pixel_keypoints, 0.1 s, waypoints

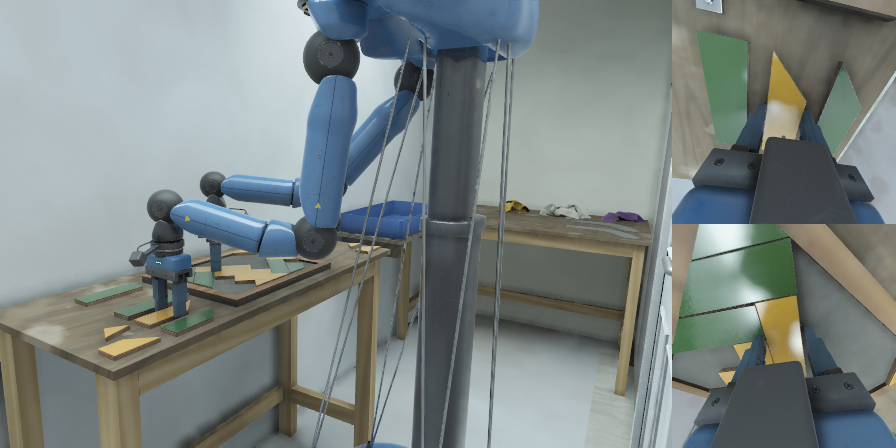R -338 113 1359, -2 98 18, -24 -18 95, 57. L -363 183 1059, -2 98 19, 85 12 -52, 50. Base. Camera 388, 2 -98 -18

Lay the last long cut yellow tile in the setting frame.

R379496500380563500380553500 L332543500344626502325617497 B500500500
